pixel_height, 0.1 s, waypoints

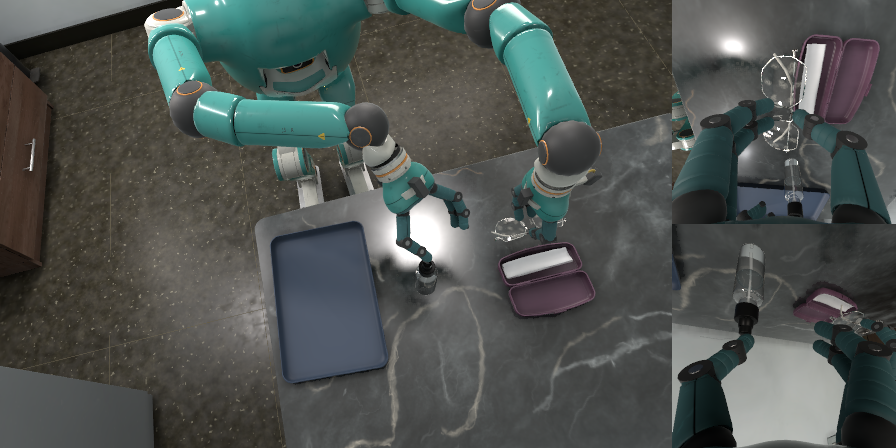R 71 746 308, 48 72 -50, 71 1 70, 66, tips 0 -42 145, 12 41 146, -12 41 146. L 231 787 344, 1 100 0, 23 0 -97, 20, tips 0 18 145, 12 -19 146, -12 -18 146. Camera 893, -13 90 42, 99 15 0

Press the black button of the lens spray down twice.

R440235158504501501501t500500501i500500500m500500500 L530222105498500500485t500494498i500506498m500506498
